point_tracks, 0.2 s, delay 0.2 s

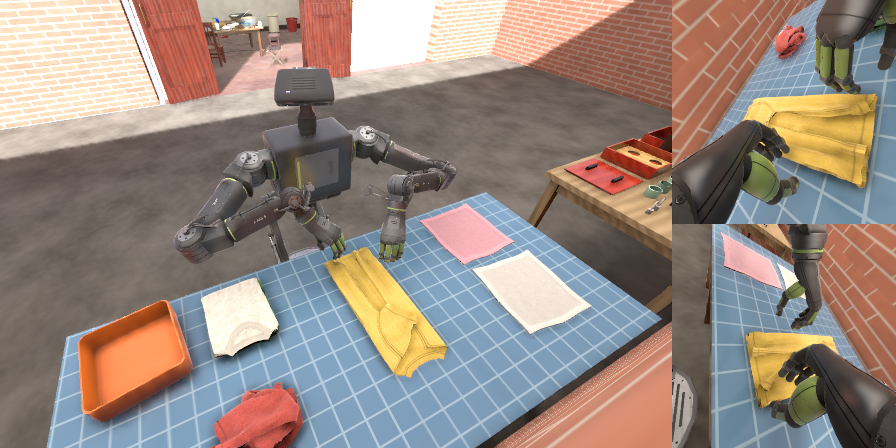R -20 81 1009, 0 74 68, 97 17 -19, 37, tips 15 21 125, 21 72 125, 4 73 125, -13 74 121, -28 75 109. L 162 91 1013, 1 73 68, 24 -66 71, 37, tips 15 -21 124, 21 -72 125, 4 -73 125, -12 -74 121, -28 -75 109. Base. Camera 1607, 0 -74 -68
0: (328.2, 220.6, 0.927)
1: (320.5, 245.9, 1.014)
2: (337.1, 249.2, 1.003)
3: (0.015, 0.021, 0.125)
4: (0.021, 0.072, 0.125)
5: (0.004, 0.073, 0.125)
6: (-0.013, 0.074, 0.121)
7: (-0.028, 0.075, 0.109)
10: (388.0, 224.0, 0.931)
11: (385.0, 244.3, 1.033)
12: (382.8, 256.8, 0.993)
13: (0.015, -0.021, 0.124)
14: (0.021, -0.072, 0.125)
15: (0.004, -0.073, 0.125)
16: (-0.012, -0.074, 0.121)
17: (-0.028, -0.075, 0.109)
base: (0.000, 0.000, 0.000)

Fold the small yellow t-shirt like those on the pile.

0: (329.8, 228.0, 0.939)
1: (322.6, 251.4, 1.029)
2: (337.8, 257.0, 1.010)
10: (372.1, 222.3, 0.962)
11: (370.0, 242.2, 1.064)
12: (368.7, 254.3, 1.024)
17: (-0.028, -0.076, 0.109)
